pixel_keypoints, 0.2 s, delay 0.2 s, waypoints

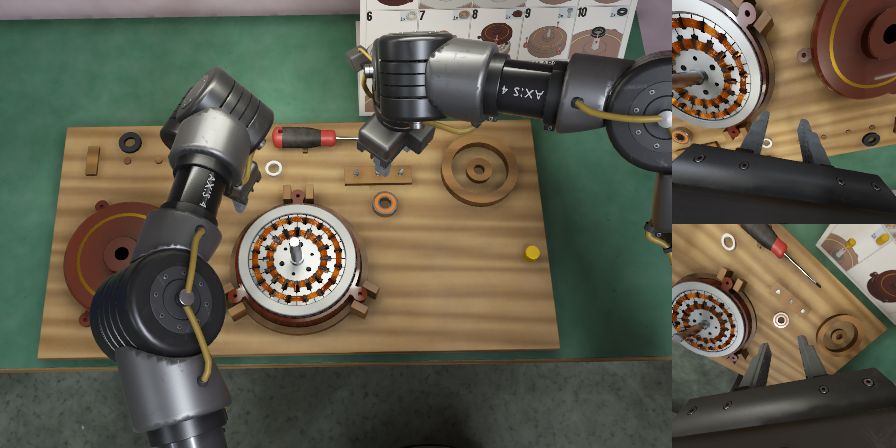R 79 -95 1013, 0 37 93, 63 -72 28, 38. L -160 -40 1068, 0 36 93, -90 -41 16, 41. Base. Camera 1088, 0 -37 -93

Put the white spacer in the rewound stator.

R564324505544414505570370505 L378398505373441505409466504 B538498430
